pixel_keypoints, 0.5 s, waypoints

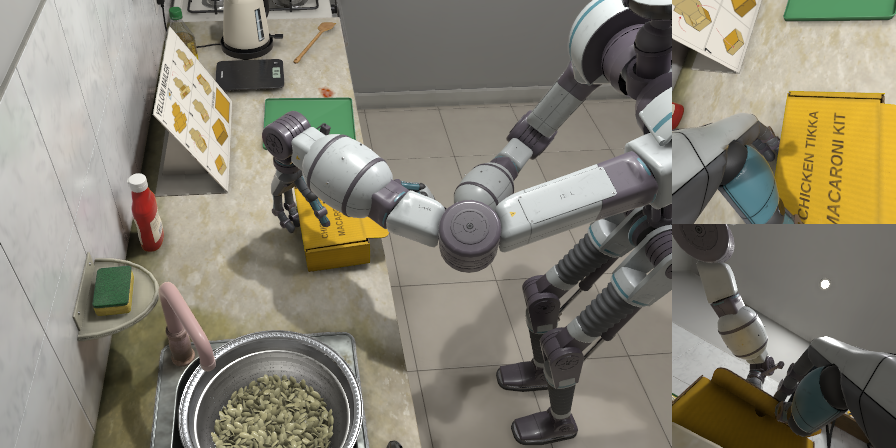R 117 -49 1660, -98 3 -17, 10 -72 -69, 0, tips 22 51 151, 31 68 155, 6 69 153. L -67 -7 1590, 43 85 30, 62 -4 -78, 101, tips 22 2 153, 29 -120 154, 6 -118 155. Base. Camera 2112, 1 -70 -71

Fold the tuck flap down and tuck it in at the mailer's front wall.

R589472505542480506543472506t503519492i499481492m500495498 L451428501487492504462495498t500499500i506519502m500500500 B500500500
